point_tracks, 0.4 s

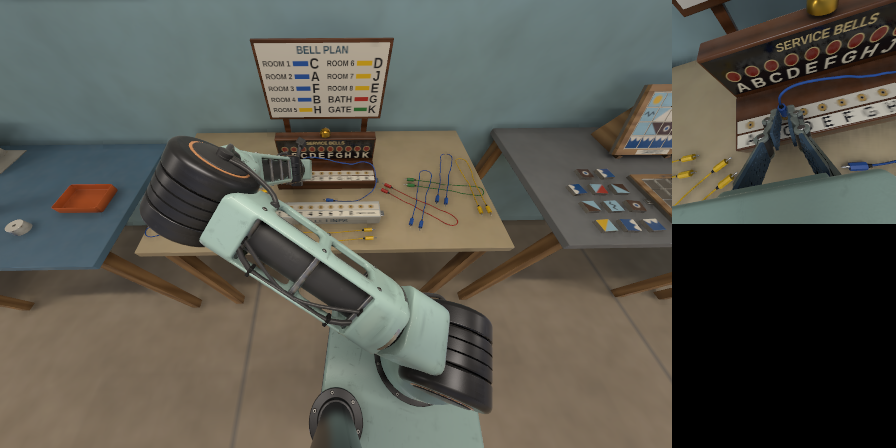R -127 -207 851, -1 -24 97, 100 -2 1, 13. Base. Camera 687, 0 -55 -84
0: (296.6, 168.6, 0.735)
1: (297.2, 168.6, 0.851)
2: (305.8, 168.4, 0.852)
base: (0.000, 0.000, 0.000)

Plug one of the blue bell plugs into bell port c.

0: (296.8, 170.0, 0.742)
1: (299.0, 169.7, 0.858)
2: (304.2, 169.7, 0.859)
